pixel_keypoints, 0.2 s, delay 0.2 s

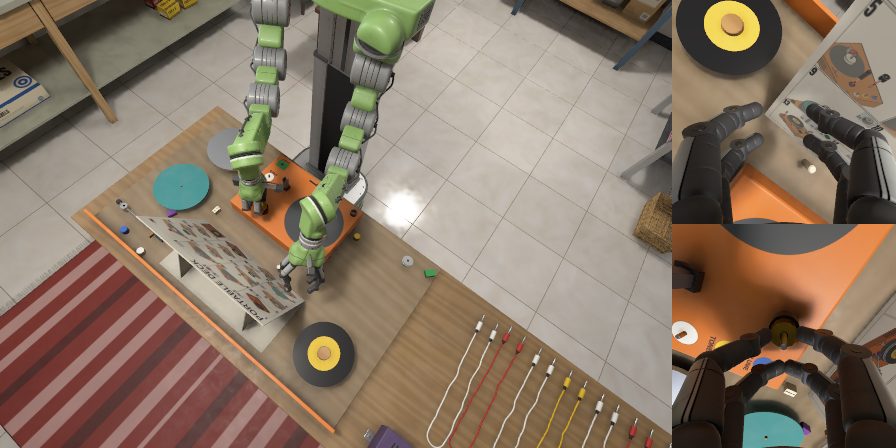R -248 -64 1126, -9 42 90, -14 89 -43, 21, tips 18 -18 146, 18 19 147, -18 6 142, -18 -6 142. L -101 165 1001, -23 79 56, -97 -12 -23, 42, tips 18 29 146, 18 -29 146, -18 -30 147, -18 30 147. Base. Camera 1114, 10 -43 -90

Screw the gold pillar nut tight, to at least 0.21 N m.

R417437501423462498420473504t501522490i499468484m500483491r500517491 L471539500451586499476588501t500500500i500500500m500499500r500500500 B500500500
